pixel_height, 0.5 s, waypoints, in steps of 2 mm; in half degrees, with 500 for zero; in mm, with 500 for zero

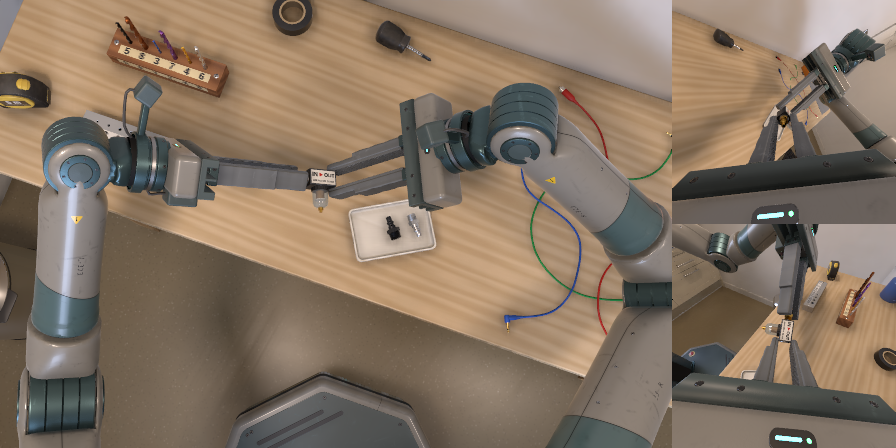R 14 853 185, -75 65 -10, -7 7 100, 21. L -48 827 183, 89 46 1, 43 -81 -40, 24. Camera 1836, 1 99 15, 100 -1 0

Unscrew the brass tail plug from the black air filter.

R339180491500500500479 L291176504624566504500
